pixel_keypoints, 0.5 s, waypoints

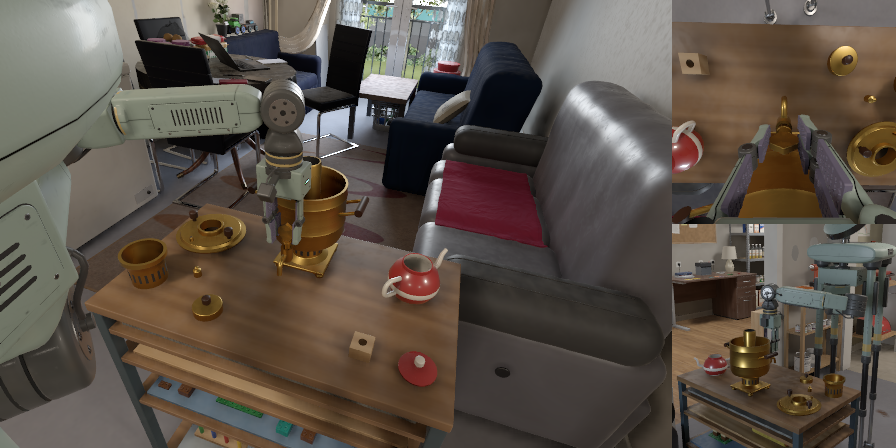R -99 16 714, -7 82 56, -96 -22 20, 34. Base. Camera 583, 6 -83 -56

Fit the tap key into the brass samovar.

R448438510458521511439514508 B500500500
